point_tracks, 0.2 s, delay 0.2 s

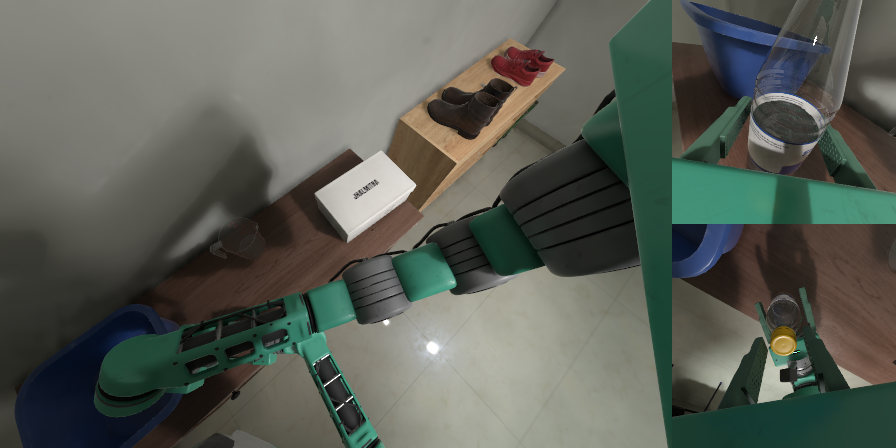R -286 303 551, 0 36 93, 4 -93 36, 46. L -313 347 664, -99 8 15, -2 -93 36, 82. Base. Camera 828, 0 -36 -93
0: (188.8, 355.2, 0.439)
1: (215.4, 361.7, 0.539)
2: (221.6, 331.2, 0.563)
10: (267.6, 340.1, 0.646)
11: (232.1, 321.3, 0.683)
12: (226.8, 359.9, 0.645)
base: (0.000, 0.000, 0.000)

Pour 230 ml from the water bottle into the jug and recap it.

0: (189.2, 355.8, 0.439)
1: (216.9, 356.4, 0.543)
2: (220.8, 337.0, 0.558)
10: (267.5, 340.5, 0.645)
11: (231.4, 326.3, 0.677)
12: (227.5, 355.1, 0.650)
